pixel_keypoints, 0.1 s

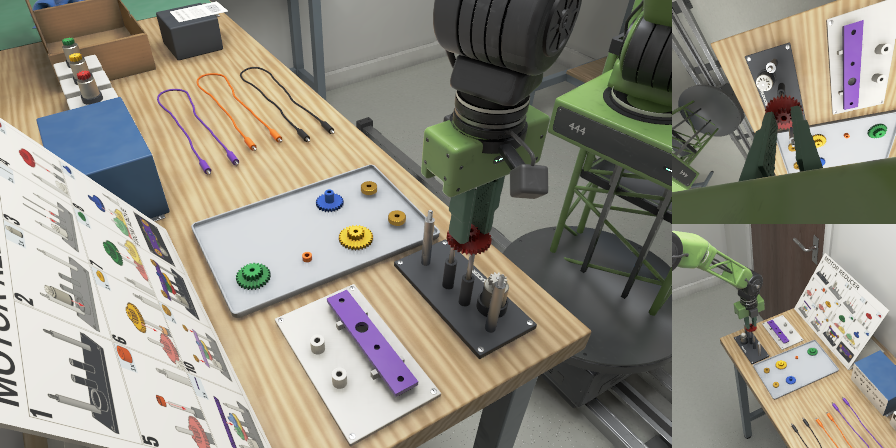R 144 11 590, 4 75 66, -88 34 -34, 20. Camera 514, -4 -75 -66

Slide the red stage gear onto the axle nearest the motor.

R652389504644523498630533509
